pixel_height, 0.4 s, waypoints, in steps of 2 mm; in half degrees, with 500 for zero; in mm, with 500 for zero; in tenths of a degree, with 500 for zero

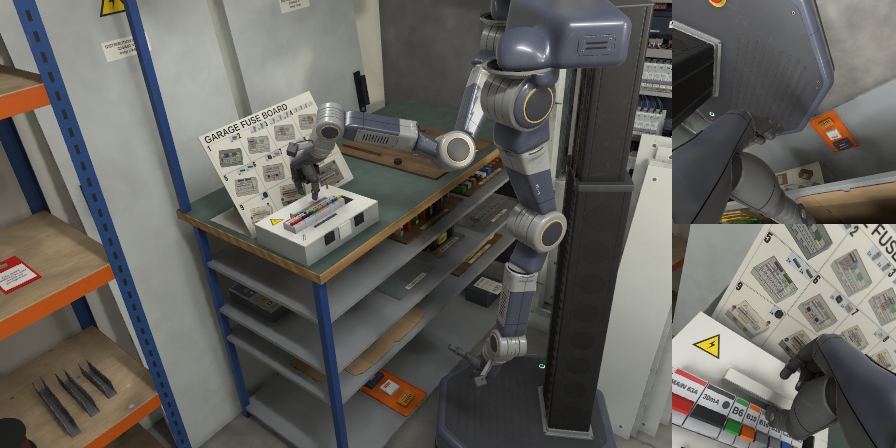R -141 648 1303, 3 100 -2, -68 3 73, 21, tips 15 22 124, 15 73 126, 6 44 72, -10 41 65, -22 39 58. L 231 1104 1115, -59 38 72, -50 -87 5, 96, tips 15 12 123, 21 -106 124, 4 -106 125, -13 -107 122, -28 -104 102. Base. Camera 1616, -5 50 87, 99 10 0

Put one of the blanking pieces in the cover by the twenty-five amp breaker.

R344169488499541503514t500490500i500509499m500500502r500500501l501500501 L463361256 B500500500
